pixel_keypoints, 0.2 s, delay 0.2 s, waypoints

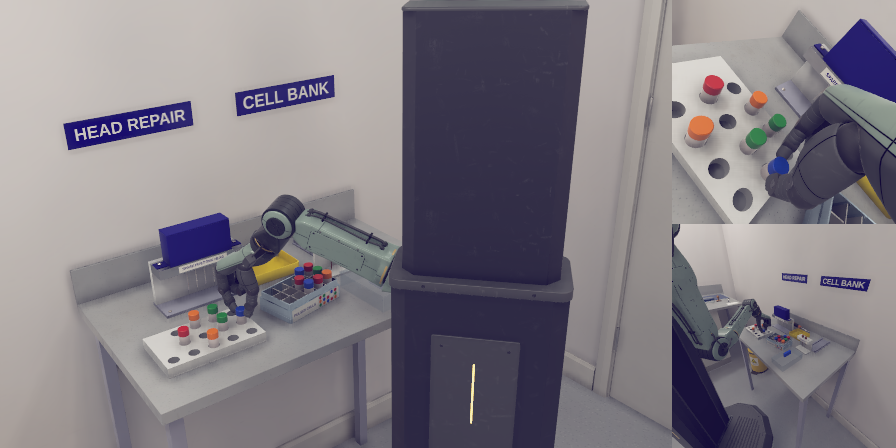R -206 179 1517, 3 92 40, -82 -20 53, 9, tips 19 35 149, 21 74 150, 8 52 89, -13 48 79. Base. Camera 821, -4 -92 -40

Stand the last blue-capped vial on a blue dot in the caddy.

R398529492406606494399603491t501510497i501492498m500500493r500500495 B500500500
